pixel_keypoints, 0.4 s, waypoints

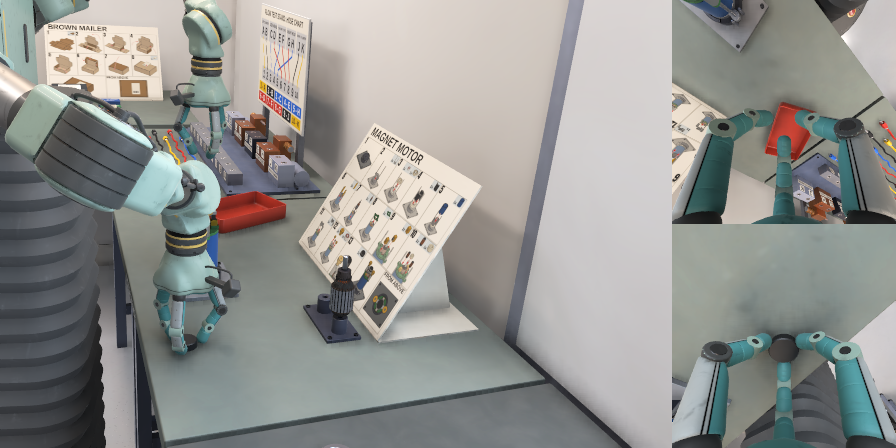R -232 175 1069, -9 93 36, -89 9 -44, 33, tips 0 -25 146, 21 12 147, -21 12 147. L -263 -152 1396, -8 93 36, -100 -6 -7, 30, tips 0 23 146, 20 -12 146, -20 -11 146. Base. Camera 1378, 8 -93 -36

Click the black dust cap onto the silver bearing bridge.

R350557497362660494338665501t500505498i493496498m505497497 L370298500359385500381388500t500500500i500500500m500500500 B500500500
